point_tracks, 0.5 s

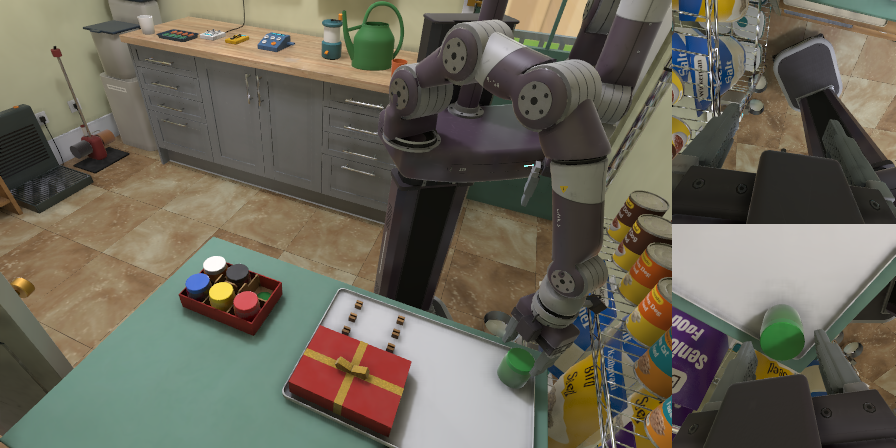R 365 248 735, -5 76 64, -37 -61 70, 65. L 456 -40 801, -4 76 64, -92 -28 28, 94. Base. Camera 738, 4 -77 -64
0: (548.5, 313.3, 0.658)
1: (539.5, 370.4, 0.706)
2: (507.9, 333.2, 0.765)
10: (576.3, 154.1, 0.724)
11: (522.3, 197.0, 0.817)
12: (580.5, 211.5, 0.785)
base: (0.000, 0.000, 0.000)

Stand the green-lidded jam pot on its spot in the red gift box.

0: (545.0, 322.0, 0.672)
1: (537.0, 377.7, 0.719)
2: (506.1, 340.7, 0.779)
10: (576.4, 154.2, 0.724)
11: (522.4, 197.2, 0.817)
12: (580.6, 211.6, 0.785)
